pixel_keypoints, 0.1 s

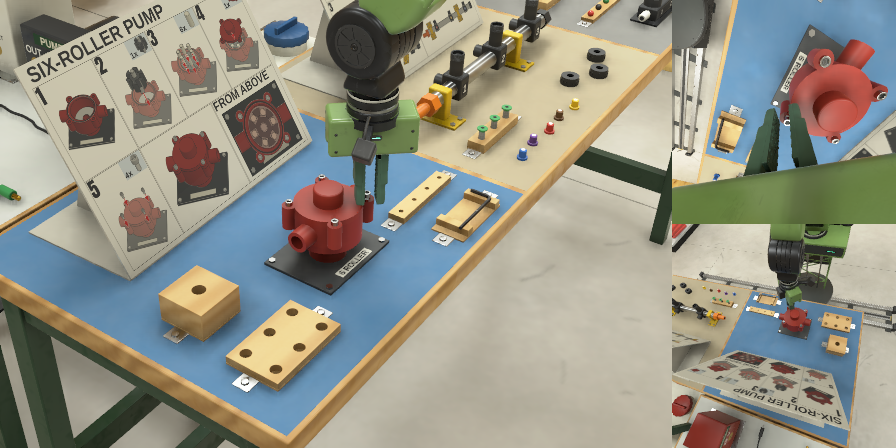R 44 -28 1245, -1 81 59, -99 6 -9, 15. Camera 795, 1 -81 -59

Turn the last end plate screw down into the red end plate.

R535339511544456510519458510
